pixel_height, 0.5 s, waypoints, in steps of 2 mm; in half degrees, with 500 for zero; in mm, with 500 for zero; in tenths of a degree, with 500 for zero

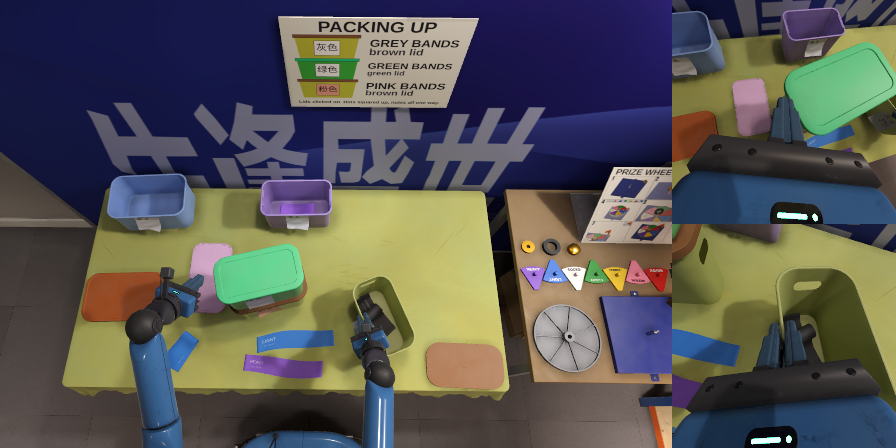R 84 1357 246, -13 63 76, 90 -24 36, 10. L -361 1152 309, 25 72 65, 93 0 -36, 0. Base. Camera 2247, 0 93 38, 100 0 0

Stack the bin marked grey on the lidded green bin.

R363316462500498500496 L196290548 B500500500
